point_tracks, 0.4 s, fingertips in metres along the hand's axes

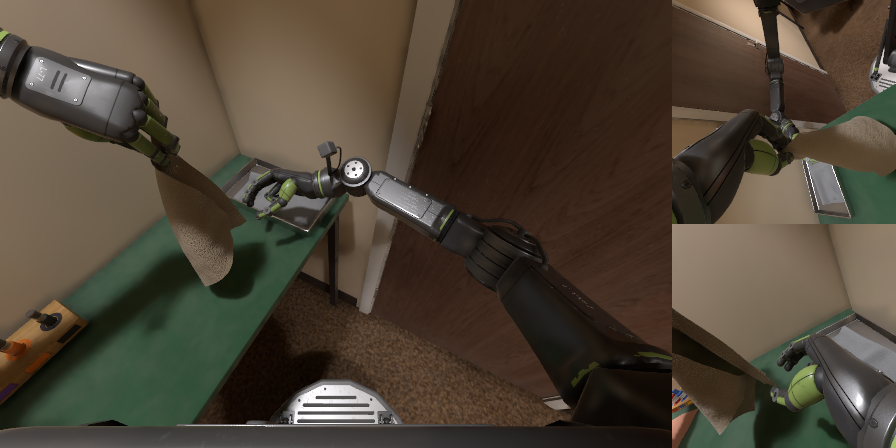R -169 -37 569, -74 67 -7, -61 -63 47, 32, tips 15 23 124, 23 70 125, 6 70 125, -10 40 66, -21 39 60. L -242 -98 372, 10 19 98, -98 -18 13, 0, tips 15 -41 124, 25 -50 126, 6 -51 125, -10 -43 56, -22 -42 51. Base. Head 0 52. Camera 554, 0 -62 -79
0: (297.5, 168.5, 0.578)
1: (260.8, 213.1, 0.557)
2: (249.0, 198.3, 0.582)
3 thumb: (0.015, 0.023, 0.124)
4 index: (0.023, 0.070, 0.125)
5 middle: (0.006, 0.070, 0.125)
6 ring: (-0.010, 0.040, 0.066)
7 little: (-0.021, 0.039, 0.060)
10: (66.1, 95.1, 0.254)
11: (153.3, 150.8, 0.373)
12: (166.1, 152.9, 0.370)
13 thumb: (0.015, -0.041, 0.124)
14 index: (0.025, -0.050, 0.126)
15 middle: (0.006, -0.051, 0.125)
16 ring: (-0.010, -0.043, 0.056)
17 little: (-0.022, -0.042, 0.051)
base: (0.000, 0.000, 0.000)
head: (0.001, 0.906)

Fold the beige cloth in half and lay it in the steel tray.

0: (286.1, 176.2, 0.574)
1: (249.0, 221.8, 0.552)
2: (237.5, 206.6, 0.577)
4 index: (0.024, 0.070, 0.125)
7 little: (-0.021, 0.039, 0.059)
10: (66.1, 95.1, 0.254)
11: (153.3, 150.8, 0.373)
12: (166.2, 152.8, 0.370)
13 thumb: (0.016, -0.052, 0.119)
14 index: (0.022, -0.043, 0.123)
15 middle: (0.005, -0.046, 0.122)
head: (-0.001, 0.905)
